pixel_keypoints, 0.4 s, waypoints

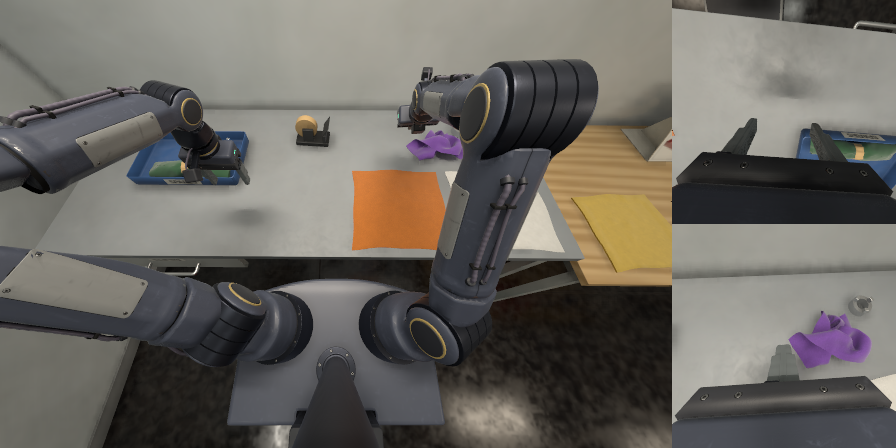R 244 -319 724, 12 -15 98, 99 -1 -13, 0. L -279 -118 590, 0 37 93, -100 0 0, 76. Base. Head 0 63. Camera 1488, 0 -45 -89

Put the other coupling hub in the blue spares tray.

R583333500571352500577352500 L369387499376432500412432500 B500383497
